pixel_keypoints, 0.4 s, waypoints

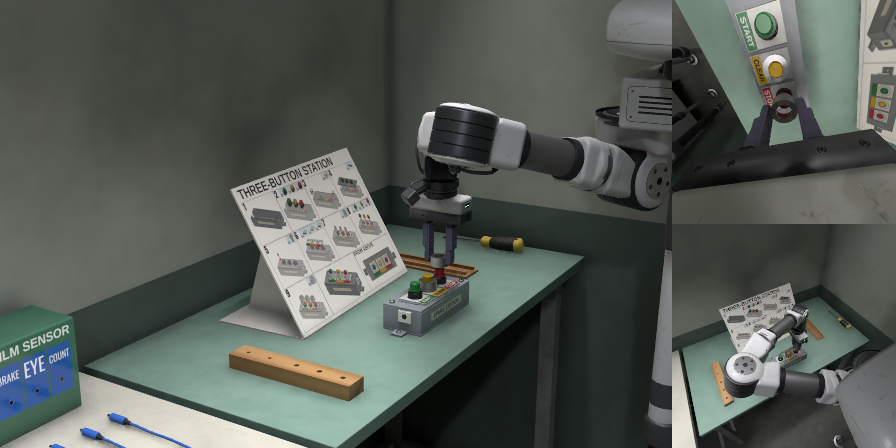R 200 61 1819, 1 96 27, -83 -14 54, 34. Camera 675, -1 -96 -28

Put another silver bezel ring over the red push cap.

R603457500610549503593545497
